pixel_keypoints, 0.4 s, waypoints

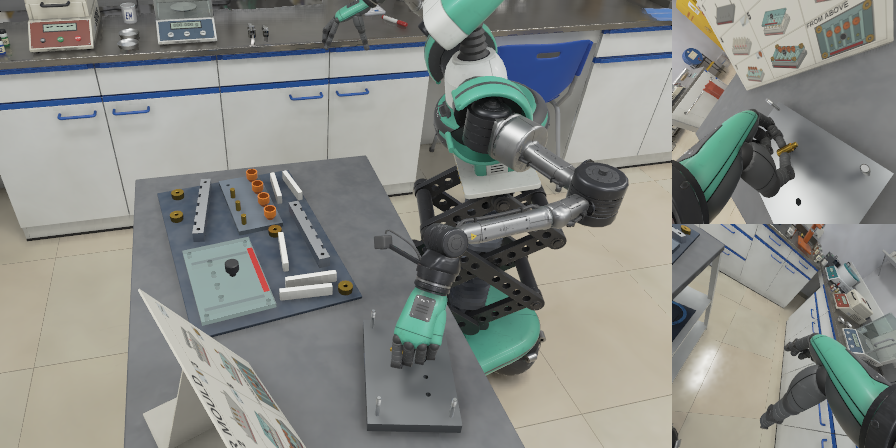R 31 -524 1715, -3 79 61, -100 -4 0, 96, tips 15 -12 123, 21 106 124, 4 106 125, -13 107 122, -28 104 102. L 118 234 1011, -4 79 62, 39 -55 73, 1, tips 18 -34 106, 19 -57 108, 7 -44 64, -10 -43 57, -22 -42 52. Base. Camera 844, 3 -79 -61

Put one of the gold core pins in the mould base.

R511171500 L616640493604705492604716495t501497499i501504498m500500501r500500500l500500500
